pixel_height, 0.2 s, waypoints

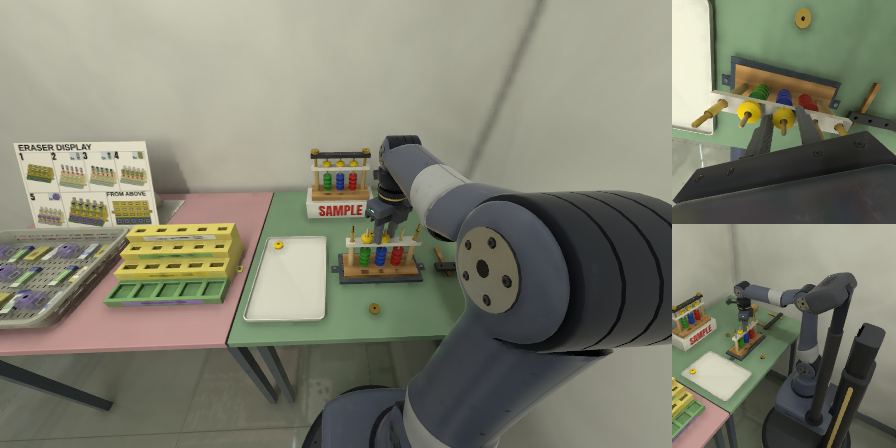R 127 406 427, 0 100 0, 85 0 53, 35. Base. Camera 539, 0 65 76, 100 0 0

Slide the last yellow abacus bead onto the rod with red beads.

R384231148500499501500 B500500500
